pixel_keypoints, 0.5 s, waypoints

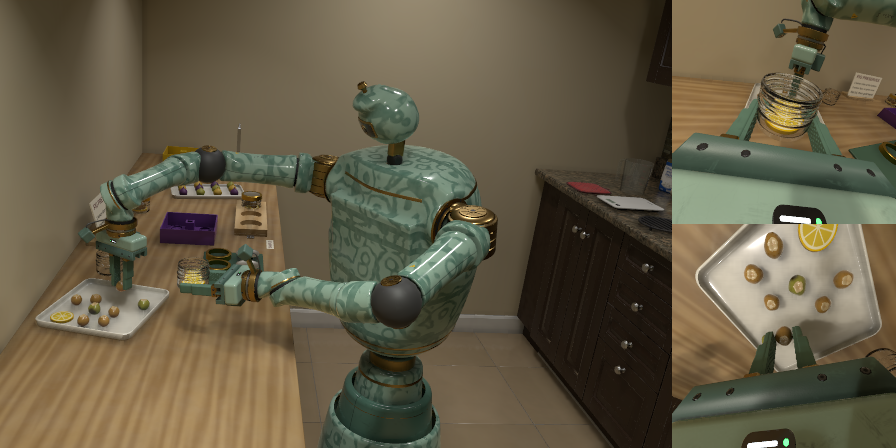R -492 133 1489, -10 94 32, -88 -23 41, 25. L -310 124 1405, -98 -4 21, 21 -30 93, 63. Base. Camera 1596, 10 -94 -32

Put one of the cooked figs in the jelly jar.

R333448433339530435325525434 L409589500364574497350594503 B500500500
